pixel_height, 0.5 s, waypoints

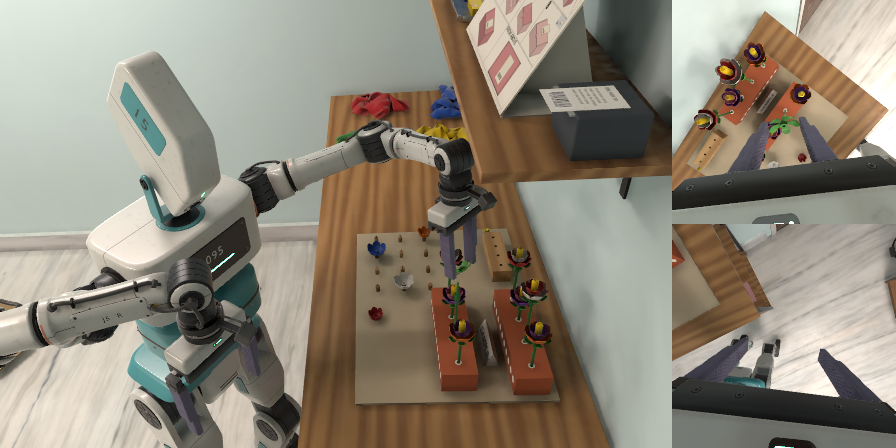R -250 824 608, 0 100 0, -59 0 -81, 128. L 201 859 940, 8 99 -9, -73 0 -68, 56. Base. Camera 1164, -5 61 79, 100 8 0

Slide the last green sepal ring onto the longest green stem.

R225395341 L459267295518500517497 B500500500
